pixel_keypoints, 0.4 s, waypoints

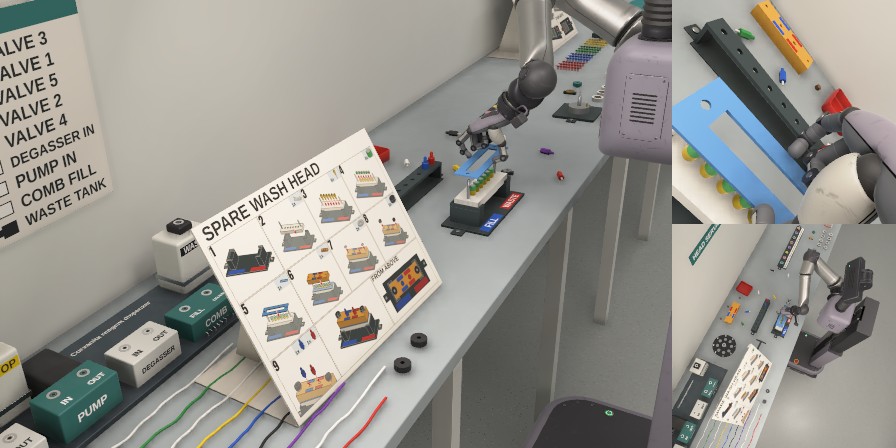R 293 -126 1540, 5 89 46, -85 -20 48, 28, tips 13 12 91, 13 68 92, 6 38 53, -8 36 47. Base. Camera 711, -5 -89 -45

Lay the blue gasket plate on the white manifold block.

R647322499652410501637405496t500507498i501491498m500500500r500500500 B500500500
